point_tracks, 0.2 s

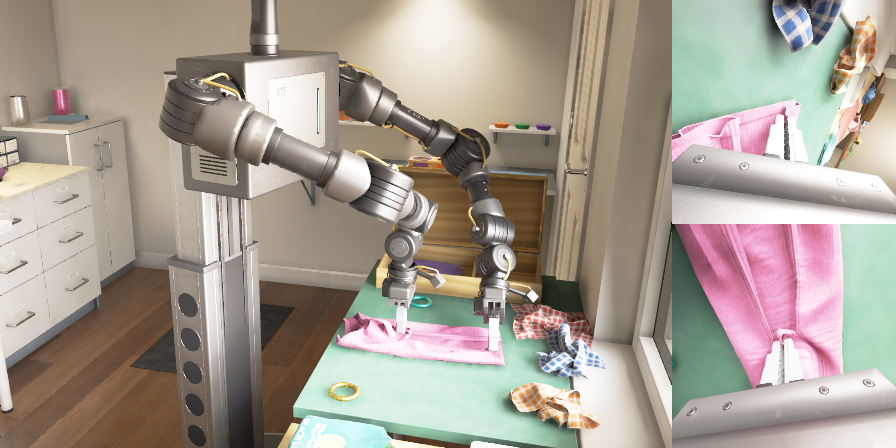R 152 240 1564, 0 95 31, -25 30 -92, 4. L 350 274 1492, -13 88 -45, -20 -47 -86, 4. Base. Camera 742, 1 -95 -31
0: (401.8, 278.1, 1.527)
1: (401.0, 323.5, 1.575)
2: (399.3, 328.0, 1.552)
10: (493.4, 295.9, 1.546)
11: (492.1, 344.5, 1.482)
12: (492.0, 347.8, 1.502)
base: (0.000, 0.000, 0.000)

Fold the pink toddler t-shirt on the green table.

0: (401.9, 278.1, 1.527)
1: (401.5, 322.4, 1.580)
2: (398.9, 329.2, 1.547)
10: (493.4, 295.9, 1.546)
11: (492.0, 343.7, 1.477)
12: (492.0, 348.6, 1.507)
